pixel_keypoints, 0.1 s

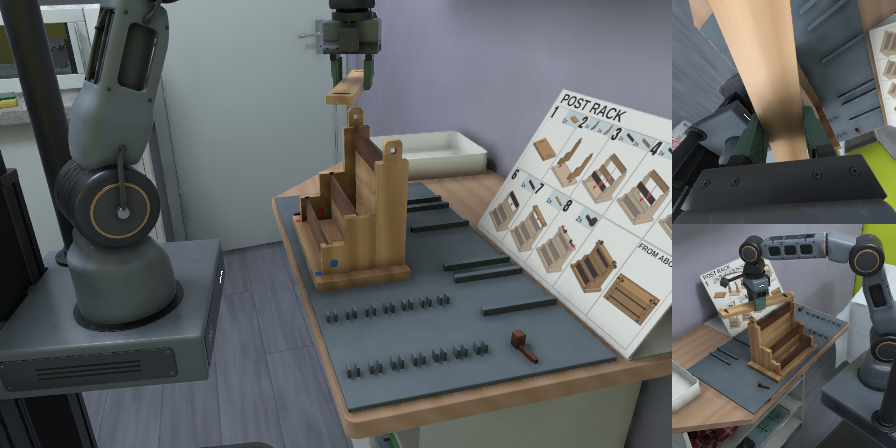R 30 -255 938, 2 91 42, 98 6 -19, 43. Base. Camera 457, -2 -91 -42

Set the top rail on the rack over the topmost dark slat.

R525180446510293443541293456 B500500500
